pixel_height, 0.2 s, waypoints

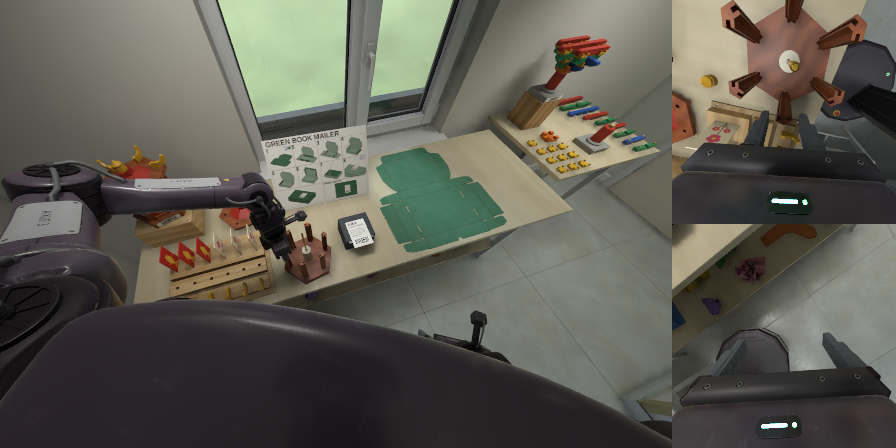R 293 683 48, 7 94 33, 97 0 -22, 110. L -173 674 306, -1 100 1, 45 1 -89, 42. Base. Camera 823, 0 85 52, 100 0 0

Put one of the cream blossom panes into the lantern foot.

R443339140 L281248170500499500484 B500500500
